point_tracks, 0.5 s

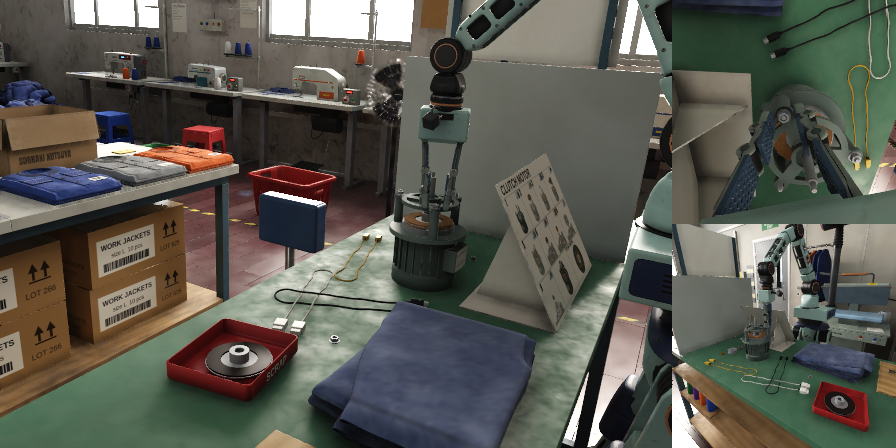R 206 -53 1206, -5 95 31, -97 -11 21, 28. Base. Camera 520, 5 -95 -31
0: (441.6, 138.6, 1.168)
1: (447.6, 198.2, 1.201)
2: (423.8, 195.7, 1.211)
base: (0.000, 0.000, 0.000)

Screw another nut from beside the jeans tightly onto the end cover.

0: (441.3, 138.5, 1.170)
1: (439.4, 196.4, 1.211)
2: (431.4, 197.3, 1.202)
